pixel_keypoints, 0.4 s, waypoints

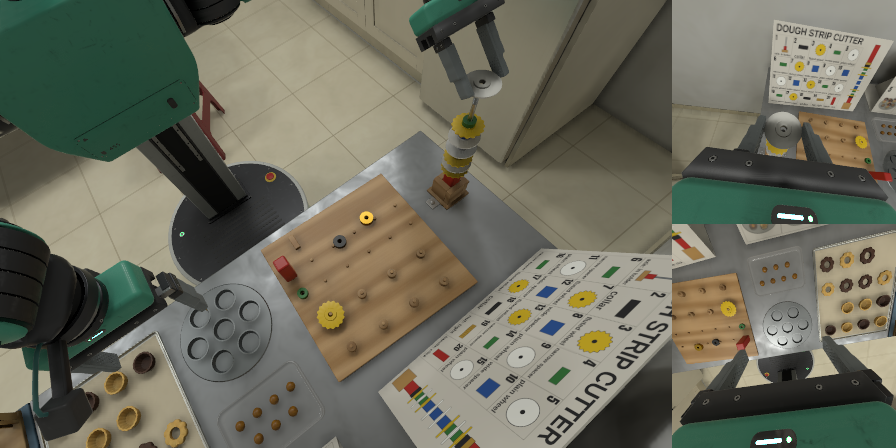R -221 131 427, 12 43 90, -81 56 -16, 110. L 207 -205 497, 49 83 28, -83 54 -14, 52. Camera 1457, -13 -43 -90

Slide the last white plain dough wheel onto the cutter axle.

R242628500365611500270708500 L610160506625303509659271507
